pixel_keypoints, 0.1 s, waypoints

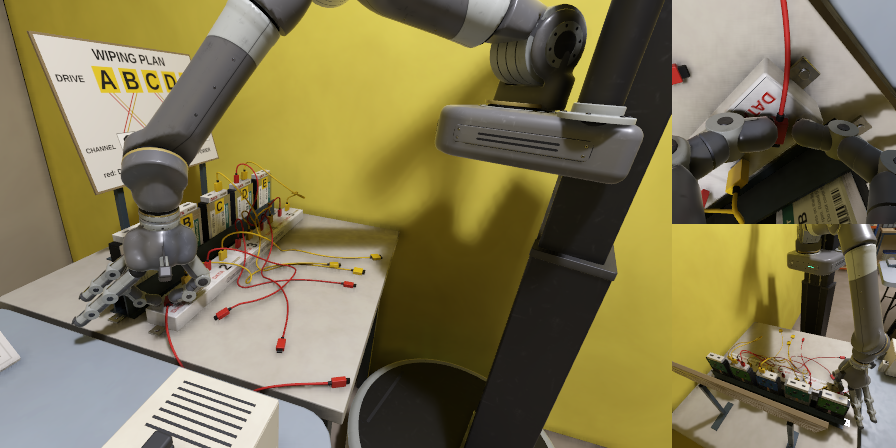R -326 148 635, -19 86 47, -89 5 -44, 10, tips 0 -17 156, 30 125 157, 0 16 160, -30 125 157. Base. Camera 454, 8 -92 -39

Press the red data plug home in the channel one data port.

R329541501343615503322620500t500497503i500500500m500500500r500500500 B500500500
